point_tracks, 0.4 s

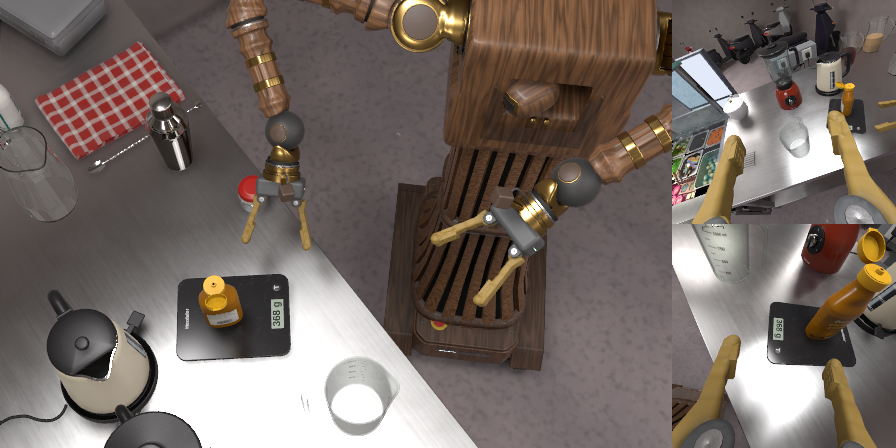R -112 30 1660, -9 95 28, -99 -11 5, 100. L 186 66 1316, -78 60 18, -49 -76 42, 100. Camera 1642, 0 -43 -90
0: (280.3, 177.1, 1.626)
1: (307.2, 242.2, 1.657)
2: (244.4, 235.2, 1.663)
10: (524.8, 218.6, 1.294)
11: (437.7, 236.4, 1.341)
12: (482.1, 299.1, 1.291)

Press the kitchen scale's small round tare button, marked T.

0: (280.4, 173.5, 1.621)
1: (307.5, 238.8, 1.652)
2: (244.5, 231.9, 1.659)
10: (524.6, 219.0, 1.294)
11: (437.5, 236.8, 1.341)
12: (481.9, 299.5, 1.291)
